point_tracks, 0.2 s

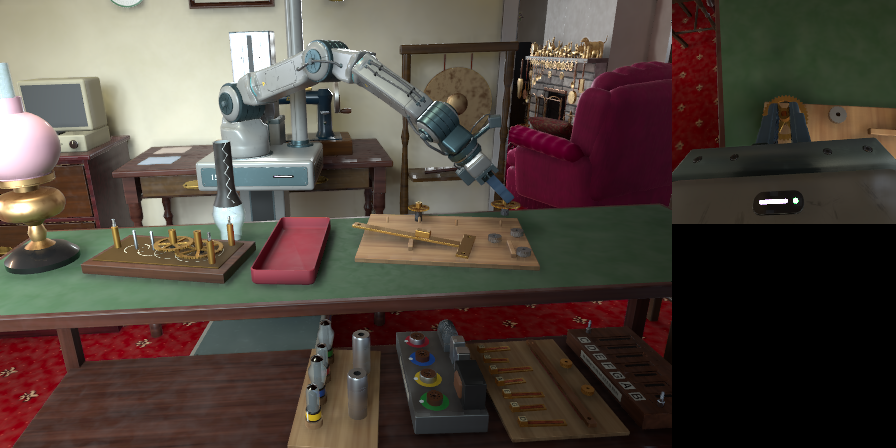R 373 -64 1106, 71 67 21, -4 34 -94, 13. Base. Camera 398, -3 -94 -33
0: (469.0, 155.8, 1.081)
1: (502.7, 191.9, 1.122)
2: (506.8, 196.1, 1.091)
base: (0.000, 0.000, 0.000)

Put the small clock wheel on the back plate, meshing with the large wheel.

0: (469.4, 136.5, 1.067)
1: (504.3, 174.6, 1.101)
2: (506.8, 176.9, 1.083)
